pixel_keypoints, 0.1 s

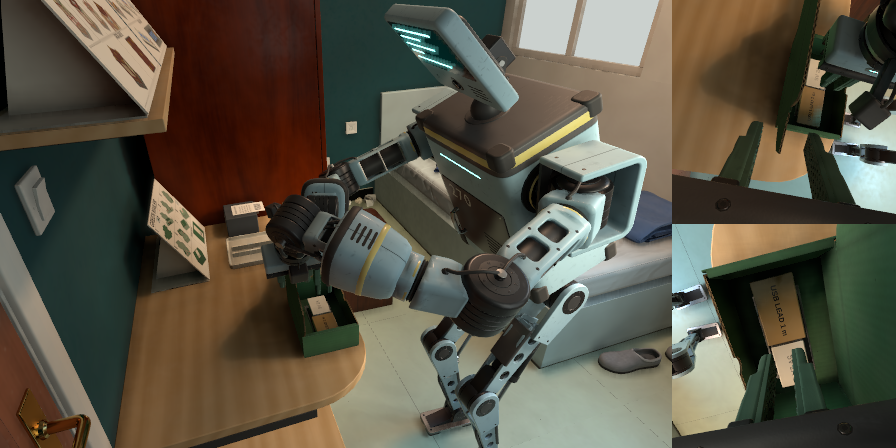R -31 156 1027, 0 89 46, -96 12 -24, 17. L -83 109 839, -8 52 85, 96 -19 21, 40. Base. Camera 1517, -3 -87 -49

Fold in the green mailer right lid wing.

R480512544487577526479579530 L458537501472575500443584500 B500500500
